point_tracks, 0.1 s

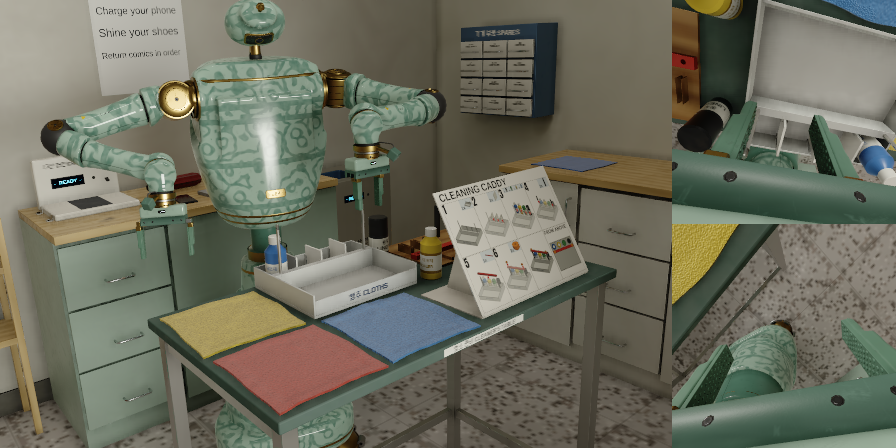R -431 72 1631, 7 99 11, -99 8 -7, 110. L 84 -54 1637, 5 96 26, -80 20 -57, 54. Base. Camera 610, -5 -96 -27
0: (162.1, 204.7, 1.617)
1: (192.3, 249.3, 1.635)
2: (140.9, 253.4, 1.626)
10: (366.0, 155.7, 1.605)
11: (356.4, 204.7, 1.616)
12: (378.7, 199.5, 1.658)
base: (0.000, 0.000, 0.000)

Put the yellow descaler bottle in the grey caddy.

10: (384.1, 156.5, 1.606)
11: (374.7, 205.4, 1.617)
12: (396.4, 200.1, 1.659)
